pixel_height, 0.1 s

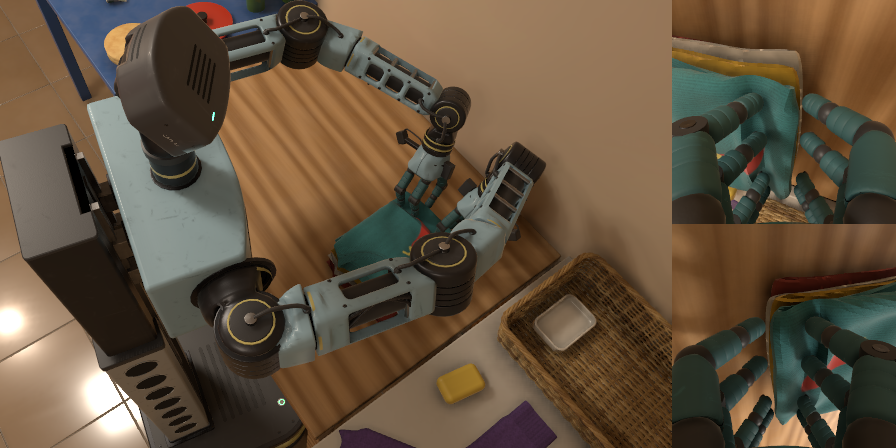R 293 1042 583, -33 94 -10, -71 -32 -63, 30, tips 19 -22 131, 19 24 131, -19 23 131, -19 -23 131. L 225 1042 661, -15 94 -31, 71 32 63, 29, tips 18 22 131, 19 -24 131, -19 -23 131, -19 22 131. Base. Camera 1128, 5 87 50, 100 -6 0

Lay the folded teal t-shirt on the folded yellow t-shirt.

R454233087503500497497t500501500i500498500m500499501r500501500 L417199086502500497498t500499500i500502500m500501500r500500500 B500500500
